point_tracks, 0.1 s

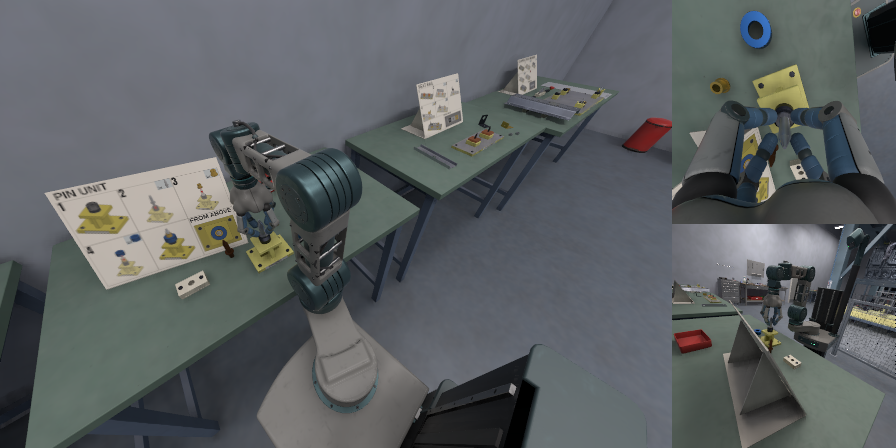R -225 7 676, 0 70 72, -46 64 -62, 32, tips 0 -26 157, 25 0 157, 0 26 157, -26 0 157. Base. Camera 628, 0 -70 -72
0: (249.4, 194.1, 0.590)
1: (266.0, 220.0, 0.692)
2: (254.5, 231.2, 0.660)
3: (0.000, -0.026, 0.157)
4: (0.025, 0.000, 0.157)
5: (0.000, 0.026, 0.157)
6: (-0.026, 0.000, 0.157)
base: (0.000, 0.000, 0.000)

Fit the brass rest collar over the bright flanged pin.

0: (246.8, 186.2, 0.573)
1: (264.9, 213.3, 0.677)
2: (251.5, 225.8, 0.641)
3: (0.000, -0.029, 0.157)
4: (0.029, 0.000, 0.157)
5: (0.000, 0.029, 0.157)
6: (-0.029, 0.000, 0.157)
